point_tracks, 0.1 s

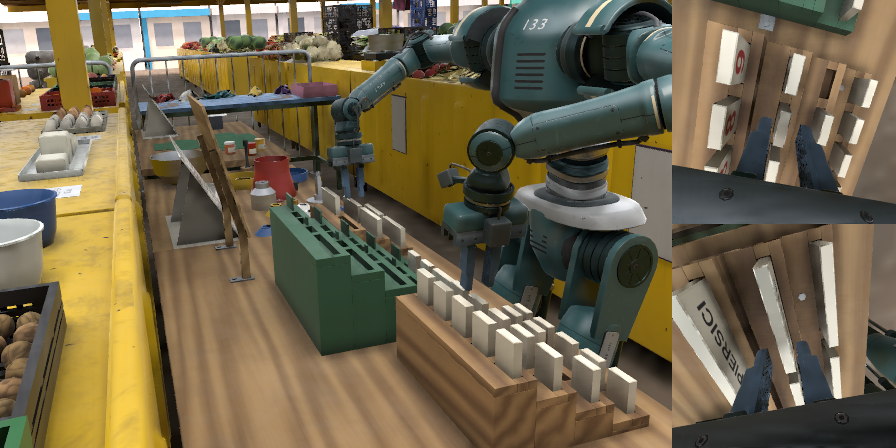R 47 -79 1653, 10 99 12, 95 -13 28, 25. L 210 81 962, -1 90 44, 95 -13 28, 25. Base. Camera 516, -5 -96 -29
0: (348.6, 144.7, 1.638)
1: (344.9, 192.9, 1.647)
2: (361.6, 190.8, 1.659)
10: (485.5, 204.4, 0.909)
11: (489.9, 275.6, 0.968)
12: (462.8, 280.2, 0.956)
base: (0.000, 0.000, 0.000)

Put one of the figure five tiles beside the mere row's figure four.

0: (348.5, 144.7, 1.638)
1: (344.8, 193.0, 1.647)
2: (361.5, 190.8, 1.659)
10: (485.9, 207.6, 0.908)
11: (490.5, 279.0, 0.967)
12: (463.4, 283.6, 0.954)
